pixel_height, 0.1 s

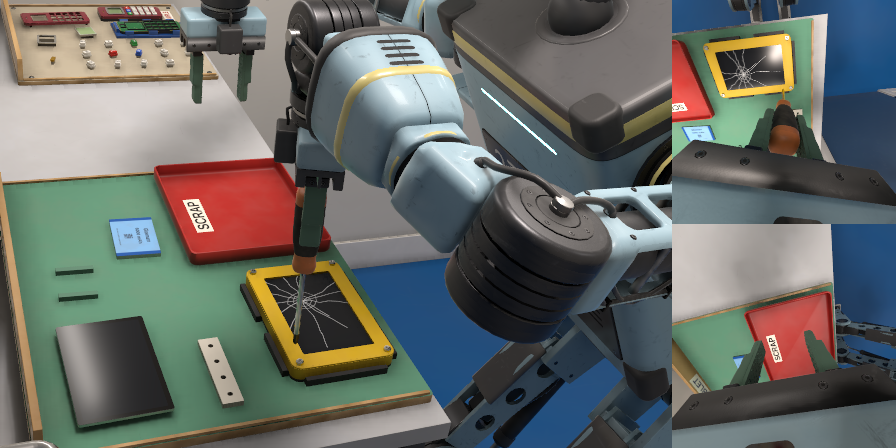R -101 543 1230, 1 100 2, 93 -2 36, 56. L 36 503 825, 1 100 -2, 4 -2 -100, 29. Base. Camera 708, 7 52 85, 99 -13 0

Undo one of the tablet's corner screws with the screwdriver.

R219091165 L309224205500500500471 B500500500
